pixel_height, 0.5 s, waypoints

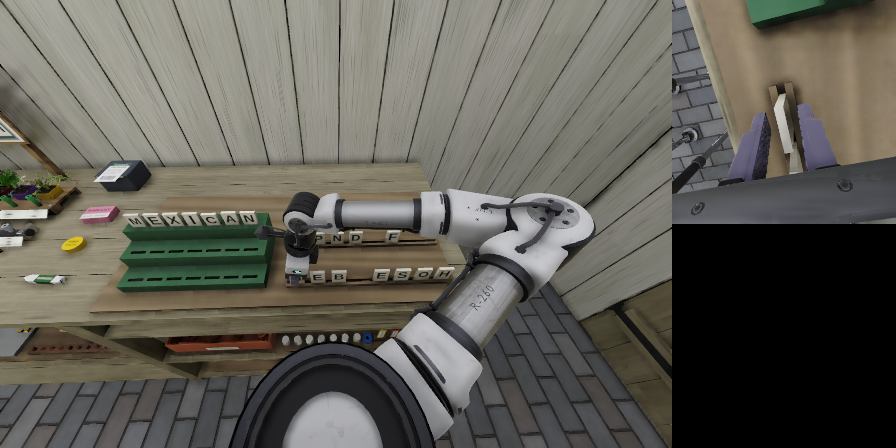R -106 531 308, -20 98 -2, -4 1 100, 26. Base. Camera 595, 0 74 67, 100 0 0

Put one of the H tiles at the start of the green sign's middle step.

R294274062501500499474 B500500500
